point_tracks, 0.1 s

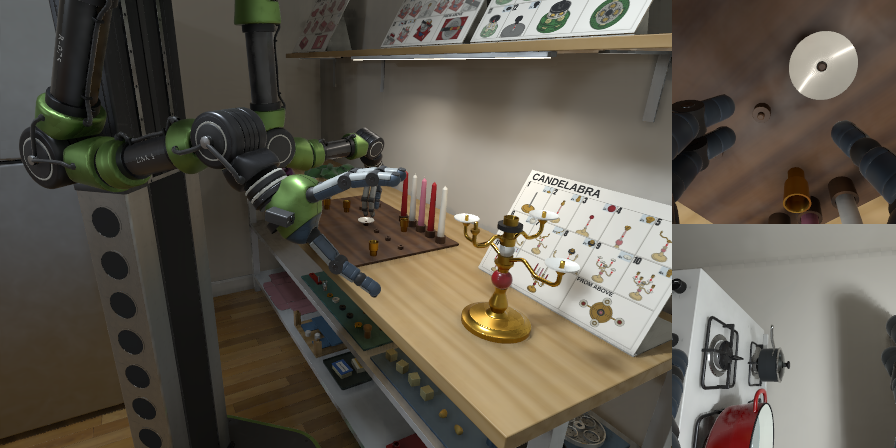R 52 12 509, 90 28 -34, 13 -91 -40, 126, tips 0 -75 146, 12 74 147, -12 74 147. L 123 -52 1404, 0 94 33, 38 -31 87, 64, tips 0 41 145, 12 -40 147, -12 -40 146. Base. Camera 535, 0 -93 -36
0: (291.9, 206.8, 0.550)
1: (368.5, 284.8, 0.538)
2: (389.0, 175.4, 0.479)
3: (0.000, -0.075, 0.146)
4: (0.012, 0.074, 0.147)
5: (-0.012, 0.074, 0.147)
10: (373.1, 171.6, 1.364)
11: (375.7, 203.8, 1.440)
12: (368.1, 210.8, 1.367)
13: (0.000, 0.041, 0.145)
14: (0.012, -0.040, 0.147)
15: (-0.012, -0.040, 0.146)
base: (0.000, 0.000, 0.000)

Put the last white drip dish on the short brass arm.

0: (292.0, 206.8, 0.550)
1: (368.6, 284.8, 0.539)
2: (389.0, 175.4, 0.479)
10: (365.7, 173.6, 1.403)
11: (368.0, 204.6, 1.481)
12: (361.4, 211.8, 1.406)
